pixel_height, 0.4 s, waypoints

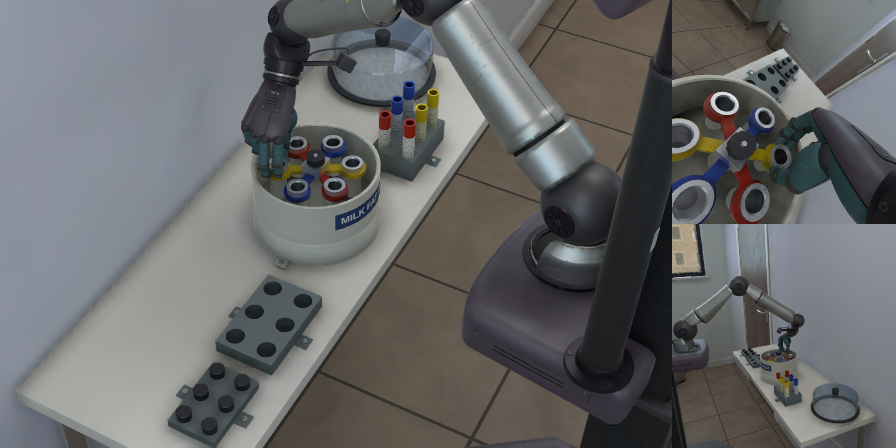R -100 1229 1376, -3 100 0, -31 -1 -95, 27, tips 15 24 124, 24 66 125, 6 67 125, -10 43 56, -22 41 51. Base. Camera 1365, 0 71 71, 100 0 0

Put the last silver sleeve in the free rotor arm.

R277159142500500500502t500499500i500501500m500501500r500500500l500500500
